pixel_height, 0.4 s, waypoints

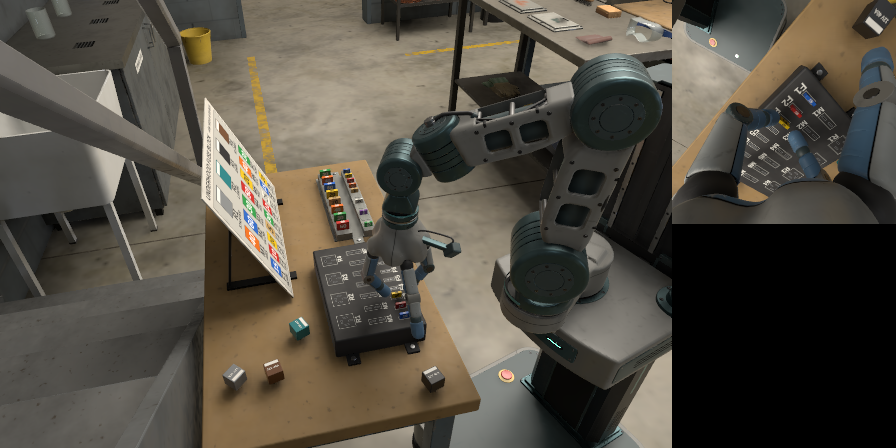R 82 668 652, 0 100 0, -98 0 -20, 24, tips 0 -21 157, 118 0 143, 0 22 157, -119 0 142. Base. Camera 745, -3 62 79, 100 5 0

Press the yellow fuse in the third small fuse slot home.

R396283083500500500485t500508501i506500495m500492500r496500497
